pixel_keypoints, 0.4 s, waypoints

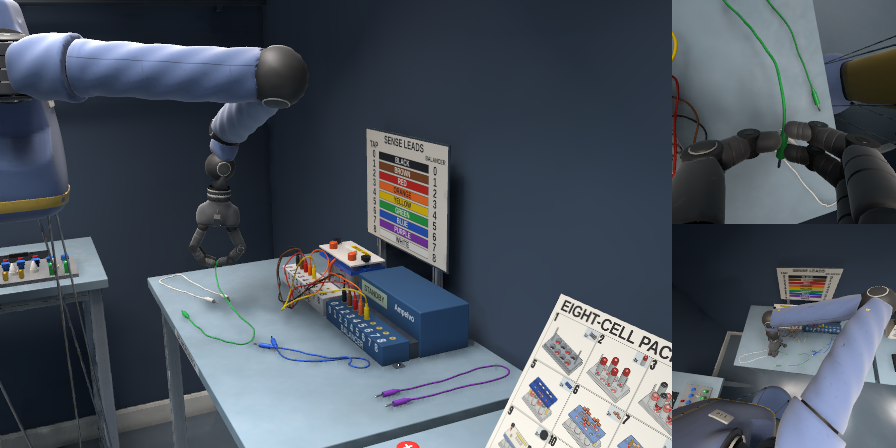R -316 109 1853, -8 97 24, -99 -6 -8, 2, tips 0 -15 159, 15 9 160, -15 11 160. Base. Camera 690, -2 -97 -25

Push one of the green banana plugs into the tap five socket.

R395469496399533502395531507t500509496i500494497m500493497
